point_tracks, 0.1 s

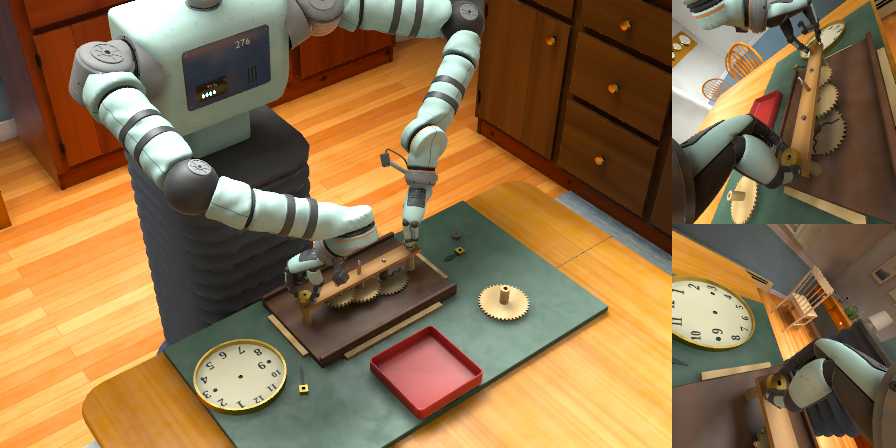R -59 132 1669, 3 77 64, -95 -18 26, 11, tips 14 23 104, 13 55 105, 6 38 53. L 149 32 1782, 2 76 65, 15 -64 75, 11, tips 12 -24 104, 12 -56 105, 6 -38 53. Base. Camera 1264, -3 -77 -63
0: (299.8, 245.2, 1.593)
1: (311.3, 295.1, 1.665)
2: (295.7, 291.8, 1.673)
3: (0.014, 0.023, 0.104)
4: (0.013, 0.055, 0.105)
5: (0.006, 0.038, 0.053)
10: (411.3, 192.1, 1.704)
11: (410.1, 234.2, 1.793)
12: (408.7, 244.2, 1.770)
13: (0.012, -0.024, 0.104)
14: (0.012, -0.056, 0.105)
15: (0.006, -0.038, 0.053)
base: (0.000, 0.000, 0.000)

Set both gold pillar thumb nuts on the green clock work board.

0: (299.7, 244.6, 1.594)
1: (308.5, 292.2, 1.671)
2: (297.9, 293.4, 1.669)
3: (0.014, 0.037, 0.100)
4: (0.015, 0.040, 0.100)
5: (0.006, 0.038, 0.052)
10: (411.0, 191.9, 1.705)
11: (407.8, 236.3, 1.789)
12: (411.4, 242.4, 1.774)
13: (0.015, -0.039, 0.099)
14: (0.015, -0.042, 0.101)
15: (0.006, -0.037, 0.053)
